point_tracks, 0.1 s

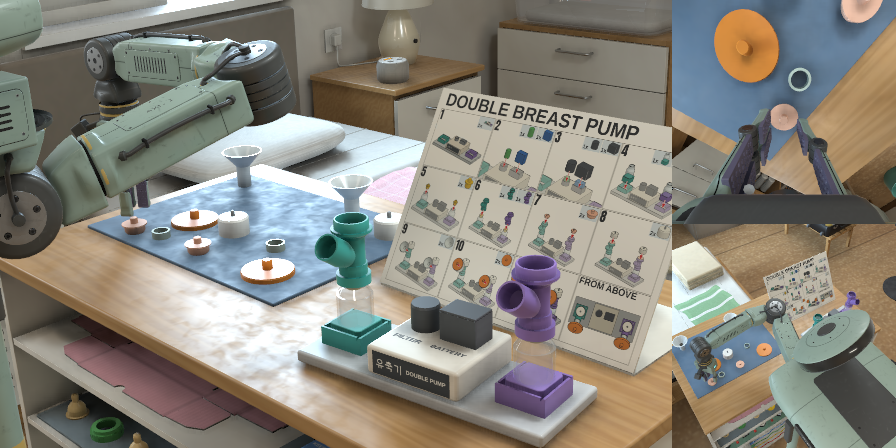R -345 -39 1767, 5 93 35, -18 36 -92, 33. Base. Camera 634, -5 -93 -35
0: (121.4, 131.3, 1.724)
1: (135.9, 194.8, 1.791)
2: (124.4, 205.5, 1.742)
base: (0.000, 0.000, 0.000)

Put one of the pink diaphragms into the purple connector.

0: (122.5, 139.5, 1.729)
1: (136.4, 202.5, 1.796)
2: (126.0, 213.4, 1.747)
